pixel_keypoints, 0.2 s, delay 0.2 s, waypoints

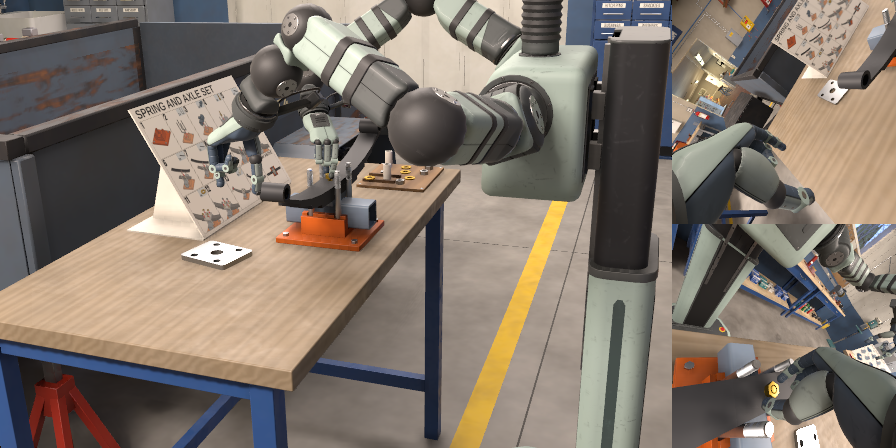R -14 -107 1638, 3 95 30, 27 28 -92, 15, tips 13 20 105, 13 58 105, 6 37 62, -8 34 55. L -146 -60 1210, 3 94 34, 81 18 -56, 39, tips 12 -4 104, 12 -75 106, 5 -36 62, -8 -33 55. Base. Camera 1388, -3 -94 -34

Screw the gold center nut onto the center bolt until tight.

R489333501487419501498424501t500500500i500500500m500500500r500500499 L396320500418443499386434501t500501499m500500500r500500500 B500500500
